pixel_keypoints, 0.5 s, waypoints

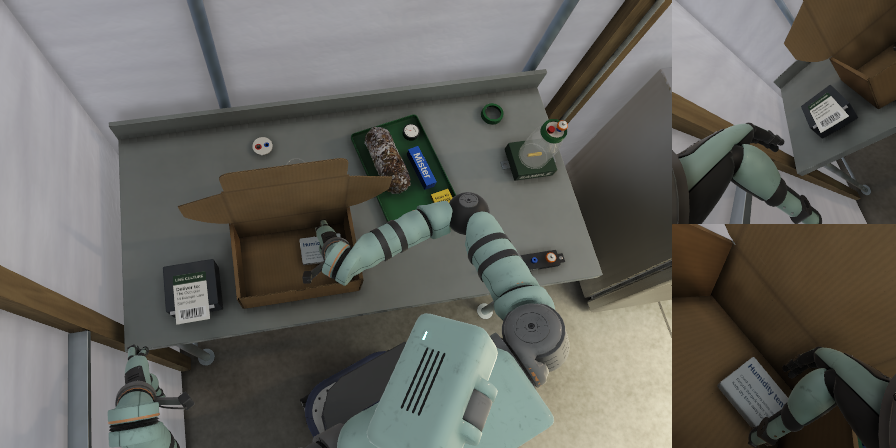R -29 56 1281, -4 34 94, -24 -91 33, 77, tips 13 -5 105, 18 85 105, 3 84 106. L -362 293 1033, -3 34 94, 47 83 -29, 81, tips 13 10 103, 18 -89 104, 3 -89 105. Base. Camera 1283, 4 -35 -94

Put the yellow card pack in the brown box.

R520518410533568421500520415t500499500i500500500m500501500 L296713500326756500307686500 B500500500
